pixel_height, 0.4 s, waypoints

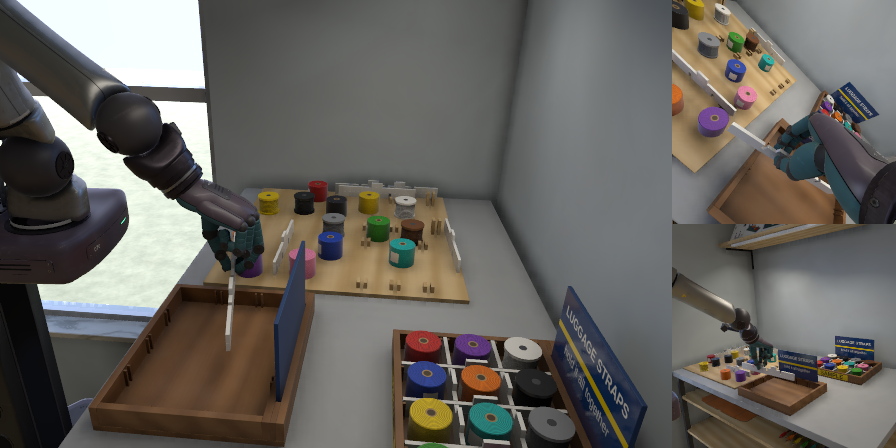R -141 362 661, 0 100 1, 99 0 11, 2, tips 15 38 124, 24 55 125, 6 55 125, -10 41 61, -22 40 55. Base. Camera 455, 1 41 91, 100 -2 0

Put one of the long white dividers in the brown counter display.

R240295082499521500498t501504499i499498499m500498499r500499500l500500500
